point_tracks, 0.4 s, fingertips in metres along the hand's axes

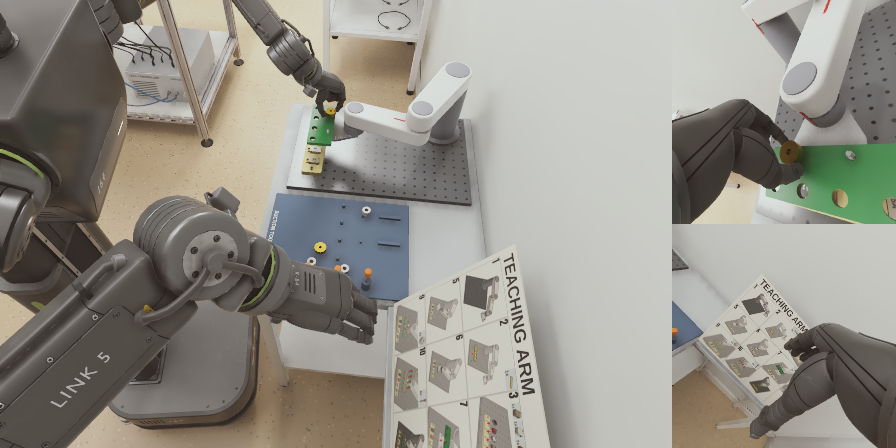R -17 103 477, -2 57 82, 100 -3 4, 81, tips 13 -10 103, 18 89 104, 3 90 105, -11 90 102, -24 88 86. L -14 -276 1031, -4 58 81, -86 39 -32, 14, tips 13 -21 104, 12 -59 105, 5 -37 56, -8 -34 51, -18 -34 46. Base. Camera 807, 2 -57 -82
0: (318.3, 261.3, 0.379)
1: (275.3, 315.8, 0.475)
2: (364.3, 312.0, 0.479)
3 thumb: (0.013, -0.010, 0.103)
4 index: (0.018, 0.089, 0.104)
5 middle: (0.003, 0.090, 0.105)
6 ring: (-0.011, 0.090, 0.102)
7 little: (-0.024, 0.088, 0.086)
10: (331.0, 66.2, 0.933)
11: (323.3, 111.8, 1.025)
12: (335.4, 107.6, 1.036)
13 thumb: (0.013, -0.021, 0.104)
14 index: (0.012, -0.059, 0.105)
15 middle: (0.005, -0.037, 0.056)
16 ring: (-0.008, -0.034, 0.051)
17 little: (-0.018, -0.034, 0.046)
base: (0.000, 0.000, 0.000)

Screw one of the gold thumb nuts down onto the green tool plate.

0: (319.0, 262.7, 0.378)
1: (275.7, 316.7, 0.475)
2: (364.8, 312.9, 0.479)
10: (331.1, 67.2, 0.931)
11: (328.4, 115.3, 1.018)
12: (331.9, 106.4, 1.038)
14 index: (0.013, -0.060, 0.105)
15 middle: (0.005, -0.037, 0.060)
16 ring: (-0.008, -0.034, 0.053)
17 little: (-0.018, -0.033, 0.048)
